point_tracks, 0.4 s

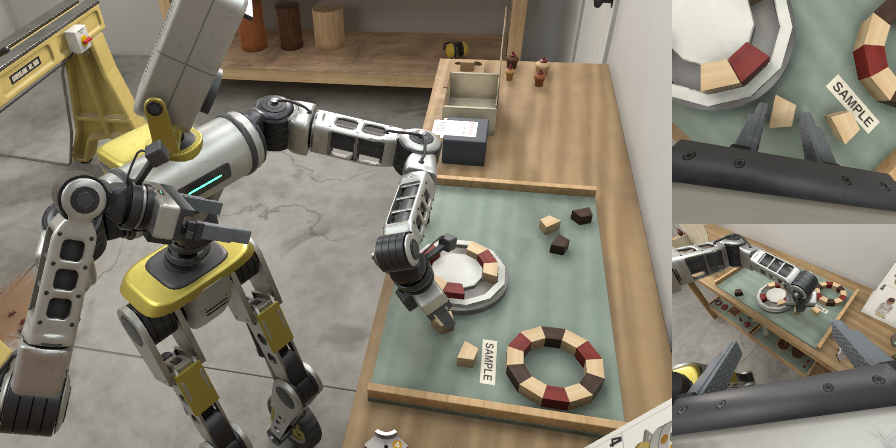R -162 -5 920, 81 15 56, 49 35 -80, 110. L 199 166 1159, 47 58 67, 36 57 -74, 40. Base. Camera 925, -7 -78 -63
0: (146.1, 206.4, 0.853)
1: (211.5, 205.3, 0.972)
2: (241.8, 235.9, 0.868)
10: (416.4, 278.9, 1.079)
11: (449.1, 323.0, 1.136)
12: (433.6, 301.4, 1.181)
base: (0.000, 0.000, 0.000)

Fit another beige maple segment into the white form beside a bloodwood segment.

0: (146.2, 206.5, 0.852)
1: (211.6, 205.4, 0.972)
2: (241.9, 236.0, 0.868)
10: (417.6, 284.7, 1.089)
11: (449.9, 328.1, 1.147)
12: (434.6, 306.5, 1.192)
